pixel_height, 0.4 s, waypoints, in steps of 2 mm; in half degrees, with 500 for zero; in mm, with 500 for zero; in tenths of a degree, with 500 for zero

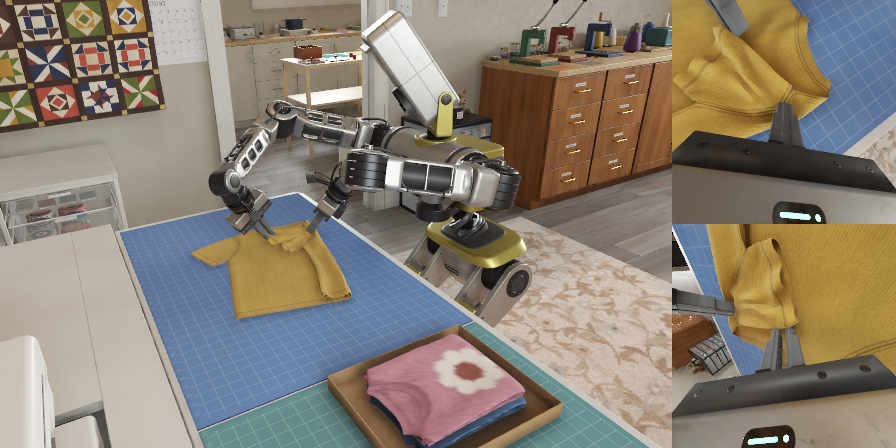R -202 602 1261, 39 85 36, -63 53 -57, 7. L -88 613 1315, -56 81 15, 27 1 96, 0. Base. Camera 1395, -1 42 91, 100 3 0

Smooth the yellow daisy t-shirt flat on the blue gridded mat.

R269231397500500500517 L312228389500500498500 B500500500
